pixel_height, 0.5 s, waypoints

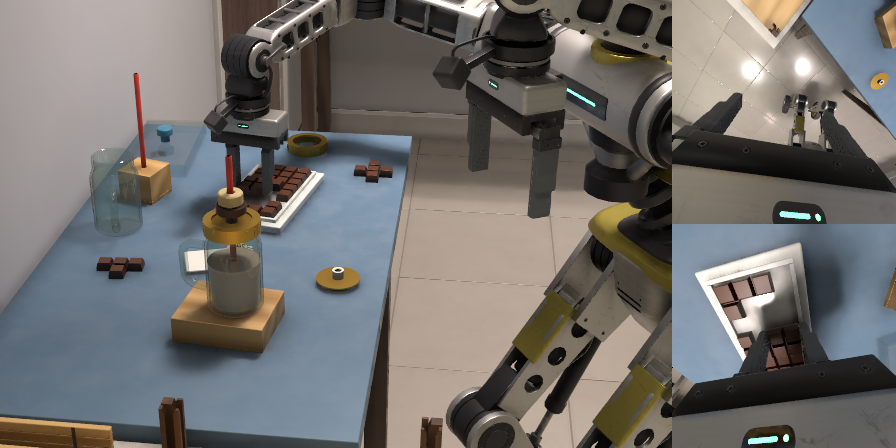R -135 728 1570, 0 100 0, -95 0 31, 42. L 173 466 1011, 0 100 0, -38 0 92, 110. Base. Camera 762, 0 45 89, 100 0 0

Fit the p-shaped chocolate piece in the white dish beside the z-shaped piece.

R251184032500500500514 L507180296 B500500500
